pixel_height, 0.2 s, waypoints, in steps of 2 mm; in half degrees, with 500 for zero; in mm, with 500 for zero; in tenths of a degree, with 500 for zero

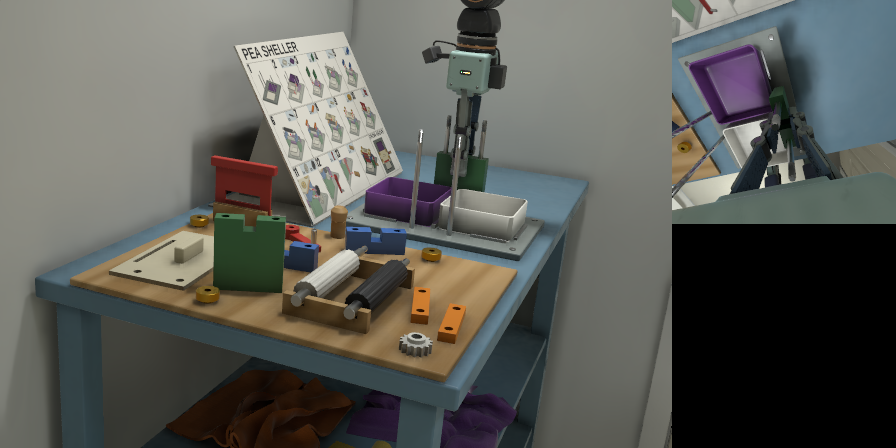R 231 308 1335, -1 100 0, 40 0 91, 19. Base. Camera 1262, 2 31 95, 100 -6 0

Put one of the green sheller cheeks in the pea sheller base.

R461161477500499500521
